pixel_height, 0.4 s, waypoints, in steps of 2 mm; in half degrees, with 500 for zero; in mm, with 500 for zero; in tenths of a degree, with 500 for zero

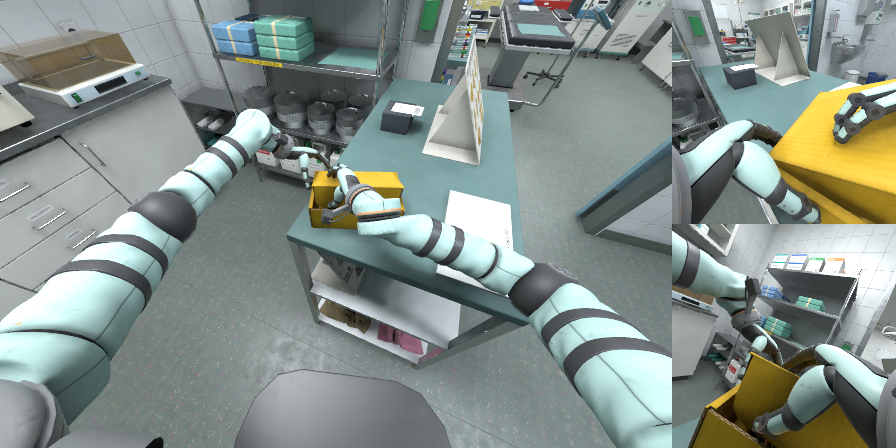R -17 380 414, -45 77 46, 3 -50 87, 64, tips 13 0 104, 18 76 106, 4 77 105. L -48 413 492, 44 75 -49, -63 -13 -76, 81, tips 13 10 103, 17 -86 105, 4 -90 105. Base. Camera 1345, -1 78 62, 100 2 0

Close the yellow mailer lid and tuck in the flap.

R331189482482500500507t494502502i500510499m500513500 L320177466499501500499t500500500i502512502m500500500 B500500500
